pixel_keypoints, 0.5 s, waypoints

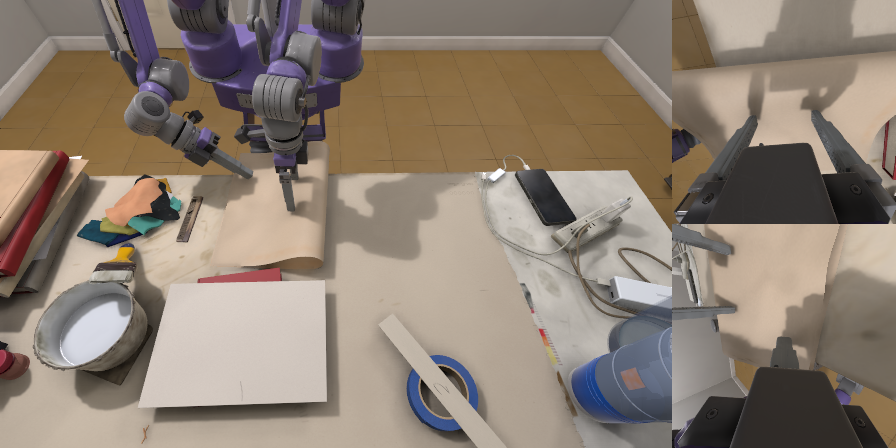R -219 -125 817, 70 42 58, -72 38 59, 0. L -98 -76 751, -1 56 83, -2 83 -56, 80. Camera 629, 1 -56 -83

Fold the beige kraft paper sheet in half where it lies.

R366386507414422504408430509 L450390500
